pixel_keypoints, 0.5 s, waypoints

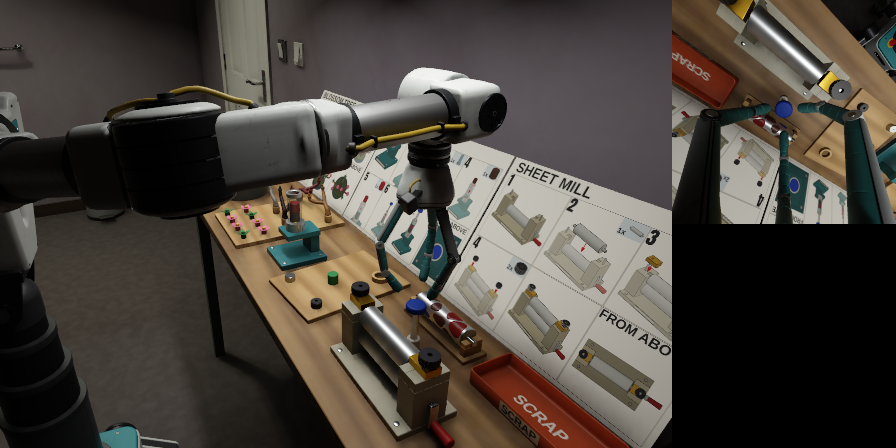R 131 96 770, 0 91 42, -56 -35 75, 48, tips 0 -30 200, 26 15 200, -26 15 199. Base. Camera 533, 0 -91 -42

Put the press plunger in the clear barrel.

R584521522593634521565604520t500500500i500500500m500500500 B500500500
